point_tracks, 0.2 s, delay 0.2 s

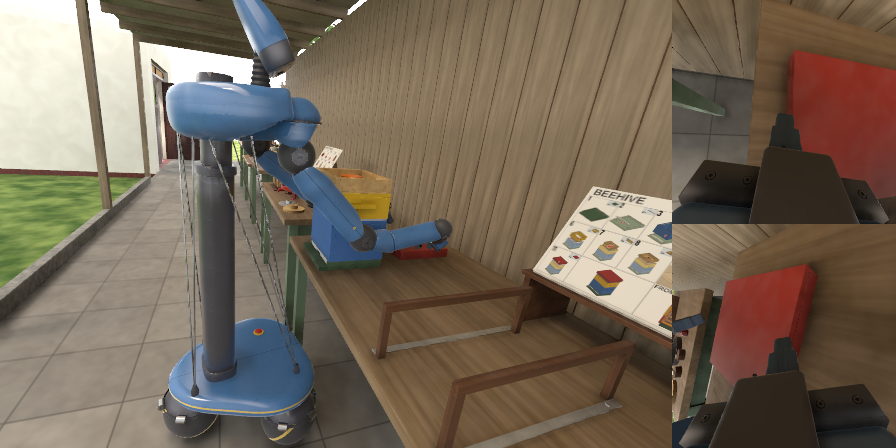R 419 96 1382, 9 35 93, 57 75 -33, 0. L 295 -17 1685, 52 81 25, 25 14 -96, 0. Base. Camera 1227, 9 -95 -29
0: (435.2, 236.4, 1.270)
1: (427.9, 243.0, 1.385)
2: (430.9, 246.5, 1.379)
10: (378.7, 201.4, 1.655)
11: (390.3, 220.1, 1.676)
12: (388.8, 219.6, 1.695)
base: (0.000, 0.000, 0.000)

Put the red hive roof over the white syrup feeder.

0: (433.4, 246.9, 1.283)
1: (426.3, 252.4, 1.398)
2: (429.3, 256.0, 1.391)
10: (377.5, 209.8, 1.668)
11: (389.1, 228.2, 1.688)
12: (387.6, 227.7, 1.708)
